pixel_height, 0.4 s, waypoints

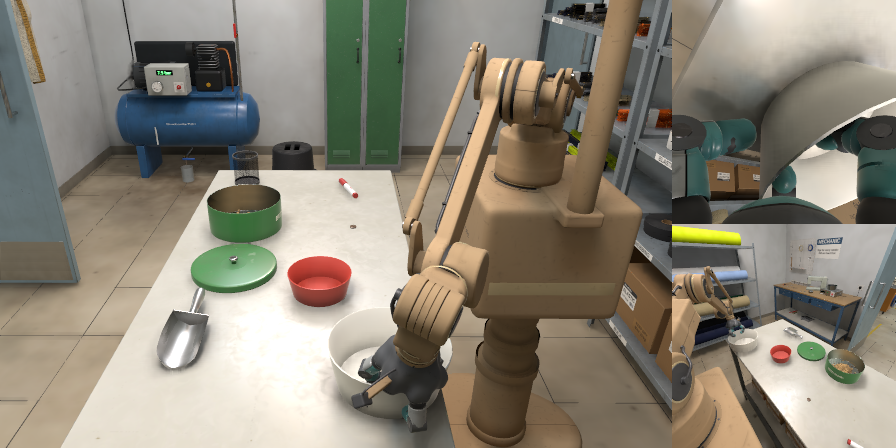R 102 604 628, -6 94 33, -16 -33 93, 49, tips 0 -35 110, 30 17 110, -30 17 110. Camera 663, 0 45 89, 100 0 0

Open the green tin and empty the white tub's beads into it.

R401349142495500499501t500500500i500500500m500500500
